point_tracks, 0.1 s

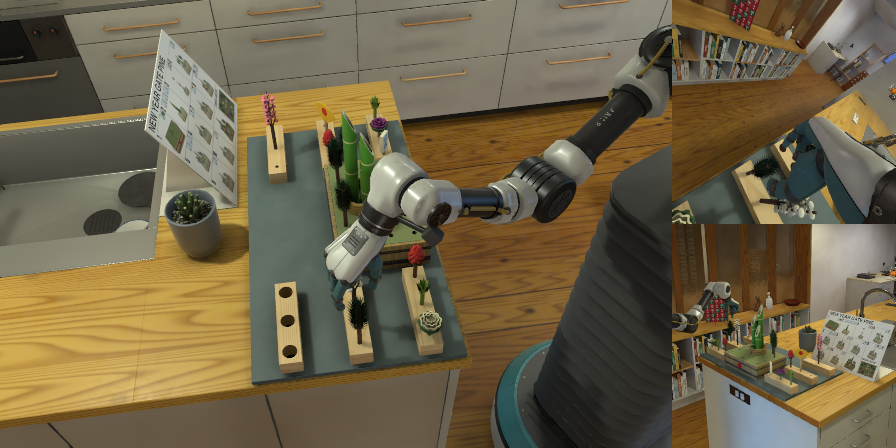R 35 122 1035, 6 67 74, -80 48 -37, 34, tips 15 13 124, 15 81 125, 6 44 74, -10 40 66, -21 39 60. Base. Camera 1054, -6 -67 -74
0: (352.8, 249.2, 0.946)
1: (367.8, 285.5, 1.045)
2: (342.9, 301.8, 1.025)
3: (0.015, 0.013, 0.124)
4: (0.015, 0.081, 0.125)
5: (0.006, 0.044, 0.074)
6: (-0.010, 0.040, 0.066)
7: (-0.021, 0.039, 0.060)
base: (0.000, 0.000, 0.000)

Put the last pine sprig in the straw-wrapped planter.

0: (352.8, 250.1, 0.948)
1: (367.8, 286.4, 1.047)
2: (342.9, 302.7, 1.027)
3: (0.015, 0.012, 0.124)
4: (0.015, 0.080, 0.125)
5: (0.006, 0.044, 0.073)
7: (-0.021, 0.039, 0.059)
